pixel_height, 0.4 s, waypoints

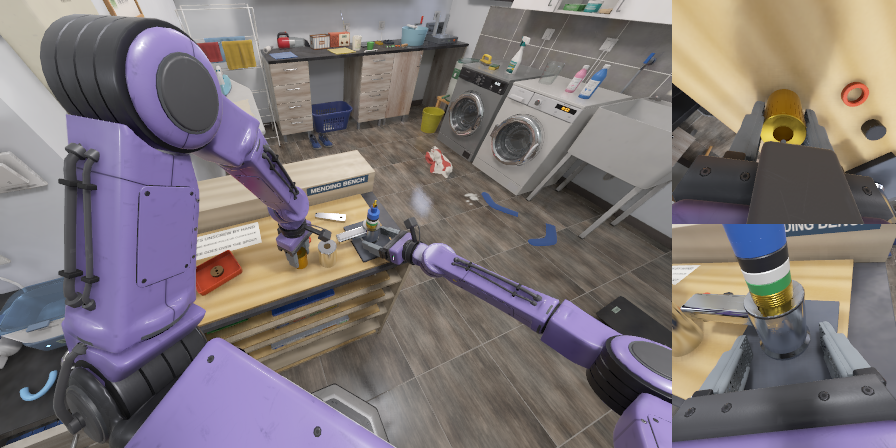R 128 569 454, -63 39 67, 73 0 69, 78. L -109 561 377, 0 100 0, 48 0 88, 44. Base. Head 26 48. Camera 610, 0 74 67, 100 0 0

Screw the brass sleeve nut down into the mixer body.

R374240024497500497500 L312219180500480501494 B500500500
